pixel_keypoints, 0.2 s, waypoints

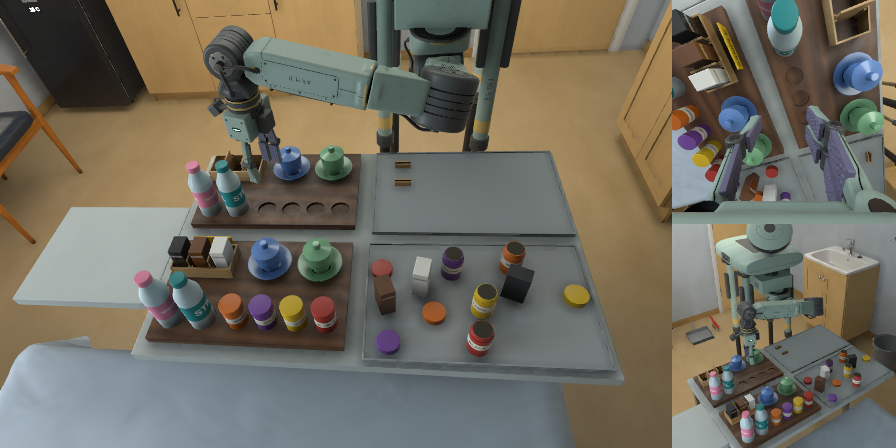R -152 -123 927, 10 65 75, 42 -71 56, 56. Base. Camera 804, -10 -65 -76

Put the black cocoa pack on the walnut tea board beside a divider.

R437351481444441482455403486 B500500500
